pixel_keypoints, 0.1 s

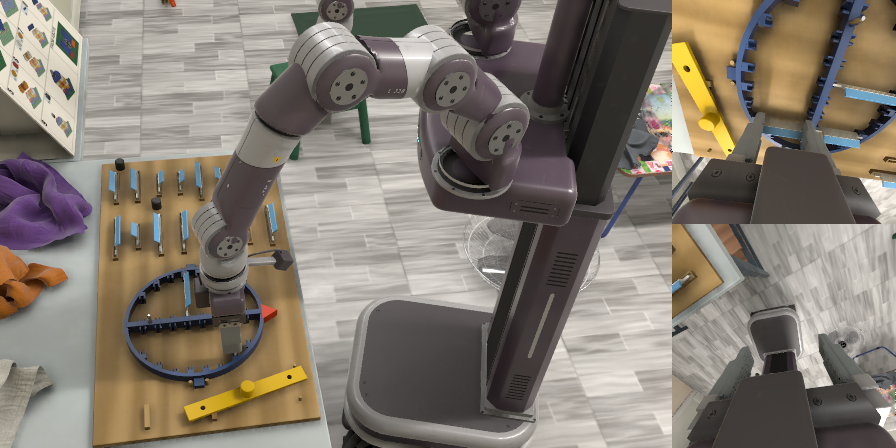R -14 -243 1626, -5 70 71, 14 -70 70, 94. L -165 164 1279, -3 70 71, -17 -71 68, 53. Base. Camera 1072, 5 -70 -71

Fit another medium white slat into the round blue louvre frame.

R495239500488342500496291500 L389582501393626503397689498 B500500500
